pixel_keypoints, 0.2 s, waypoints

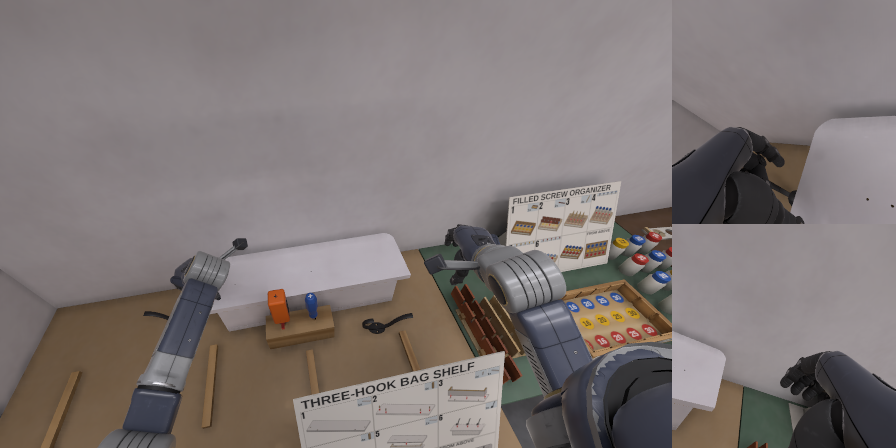R 248 77 607, 3 49 87, 12 -86 49, 72, tips 15 3 124, 21 90 125, 4 90 125, -13 91 121, -27 92 108. L -351 165 763, -7 65 76, 81 48 -34, 52, tips 15 1 124, 15 -89 125, 6 -44 74, -10 -40 66, -22 -39 60. Base. Camera 1707, 0 -70 -71

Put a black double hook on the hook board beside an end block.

R637513500617585497613521502t500500500i500500500m500500500r500500500l500502500 L346553477368604476356580481t500496500i500512500m500500500r500500501l500499500
